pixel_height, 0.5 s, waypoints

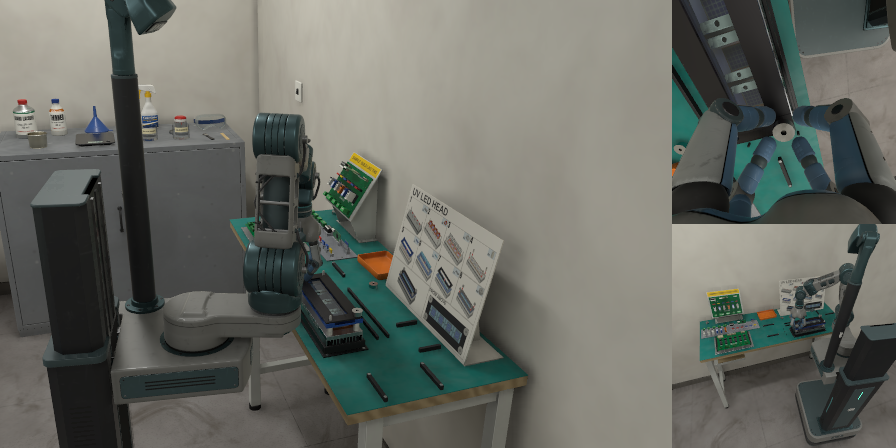R -76 693 1470, 0 100 0, -76 0 65, 35, tips 0 -26 157, 27 0 158, 0 27 157, -27 0 157. Base. Camera 792, 1 36 93, 100 -3 0

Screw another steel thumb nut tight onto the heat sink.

R299271099500370500501t500500500i500500500m500499500r501500500 B500500501
